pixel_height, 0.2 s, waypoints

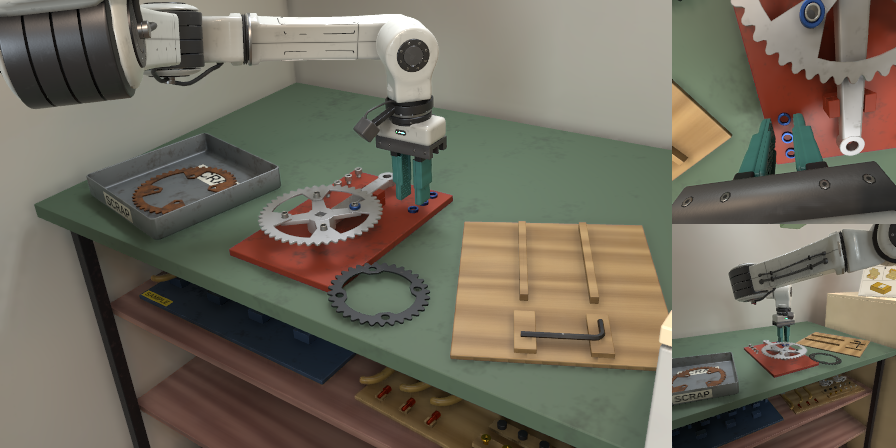R 72 532 1043, 0 100 0, -78 0 62, 24. Base. Camera 575, -4 48 87, 100 9 0

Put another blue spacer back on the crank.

R412198032500499500500 B500500500
